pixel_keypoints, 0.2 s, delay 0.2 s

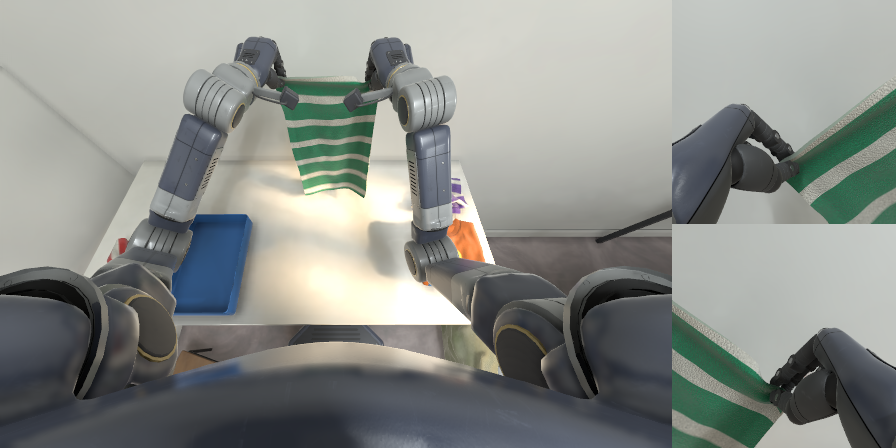R 81 -333 512, -12 -22 97, -13 -96 -24, 0, tips 15 35 124, 21 49 125, 4 49 127, -13 47 121, -28 49 109. L -129 -337 516, 11 -22 97, -13 96 23, 0, tips 18 -39 125, 21 -50 126, 9 -53 128, -13 -47 122, -27 -49 110. Base. Head 0 62. Camera 746, 0 -47 -88

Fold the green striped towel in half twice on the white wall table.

R558215498538260494538245490t505537481i497478489m501487493r500500500l500500500 L422215491445264491446244482t503461479i497523489m495515492r500500500l500500500
